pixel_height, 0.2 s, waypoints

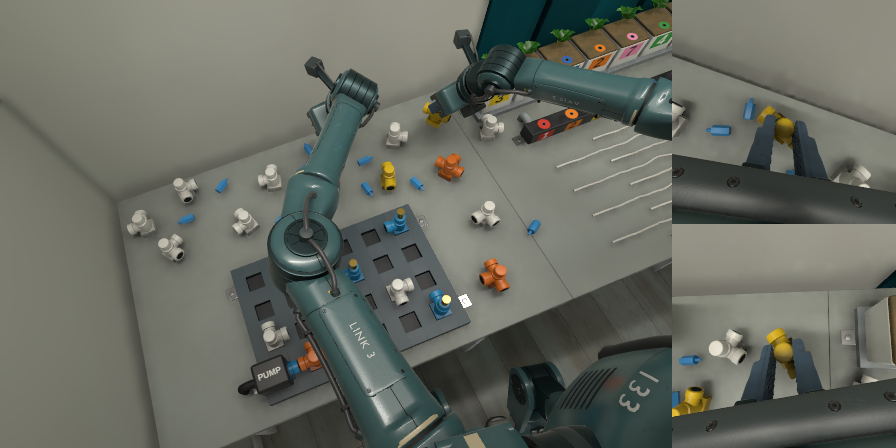R 171 705 610, -29 85 43, 84 0 55, 20. L -55 701 574, -25 86 45, 88 0 47, 20. Base. Camera 798, -6 90 44, 100 6 0

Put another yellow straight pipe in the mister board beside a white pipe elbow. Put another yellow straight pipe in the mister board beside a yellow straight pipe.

R433103128500486500497 L321126129500518500497 B500500500
